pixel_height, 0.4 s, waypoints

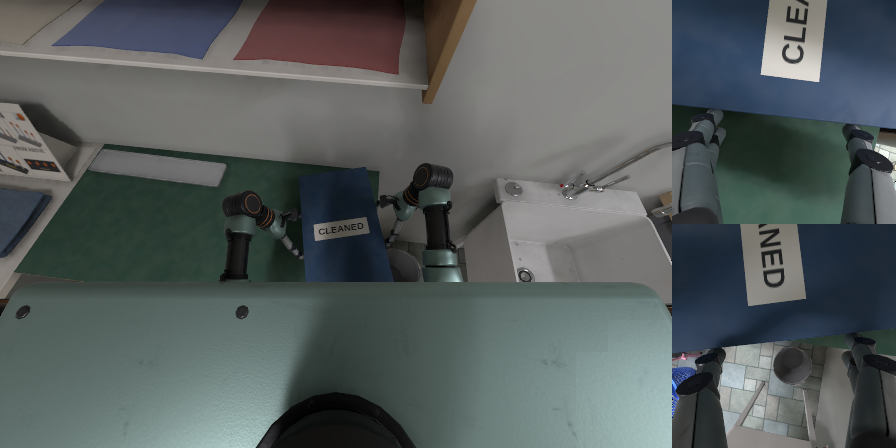R 160 682 307, -34 94 -9, -6 8 100, 126, tips 0 -75 146, 12 74 147, -12 74 147. L -126 700 269, 45 89 1, 18 -9 -98, 126, tips 0 75 145, 12 -74 146, -12 -74 146. Base. Head 0 66. Camera 819, 0 91 41, 100 0 0

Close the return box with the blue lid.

R384224136500502501500t500502500i500498501m500500500 L300236120500498499491t500498501i500504501m500501500 B500500500
